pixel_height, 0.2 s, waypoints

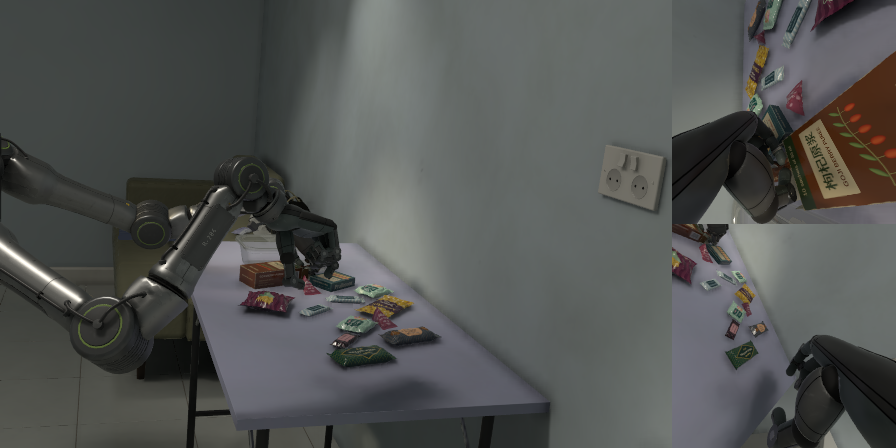R -1 407 1335, 34 93 -14, 68 -15 71, 33, tips 18 20 133, 18 92 134, 7 51 88, -12 48 78, -25 46 71. L -29 587 2043, 14 85 51, -80 -21 56, 0, tips 20 -40 128, 22 -63 131, 8 -51 86, -12 -48 77, -26 -46 69. Camera 613, 2 21 98, 100 -9 0

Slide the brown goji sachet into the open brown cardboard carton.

R315282206500500500501t500500500i500500500m500500500r500500500l500500500 L304269026499496502500t500498499i500502498m500500500r500500500l501499499
